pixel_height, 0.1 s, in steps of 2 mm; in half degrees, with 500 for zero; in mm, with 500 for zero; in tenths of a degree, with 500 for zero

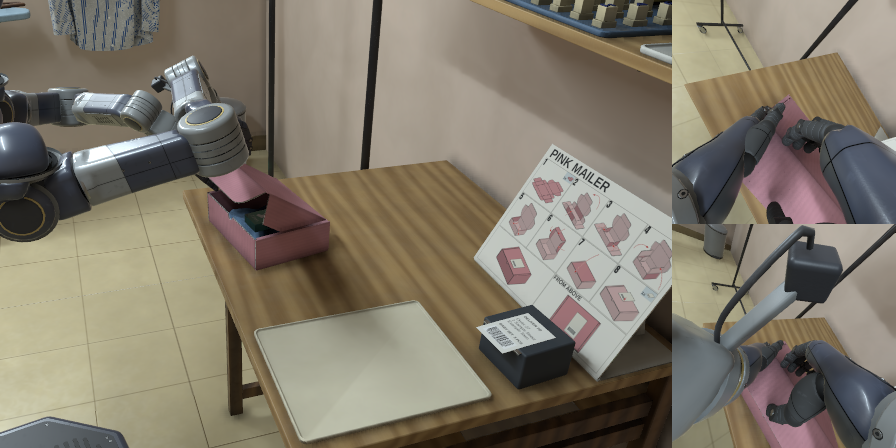R -217 628 1400, -1 100 -2, 51 2 86, 59, tips 15 10 124, 21 84 125, 4 84 125, -12 84 122, -28 86 109. L -193 671 1405, 79 45 -42, -13 -54 -83, 30, tips 57 -104 74, 26 -143 96, 4 -153 102, -16 -144 98, -38 -123 86. Base. Camera 1596, 3 49 87, 100 -5 0

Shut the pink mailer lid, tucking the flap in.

R220158484500500500501t500500500i500500500m500500500r500500500 L232180457499500500499t499499500i501500500m500500500r498499499l497500499 B500500500
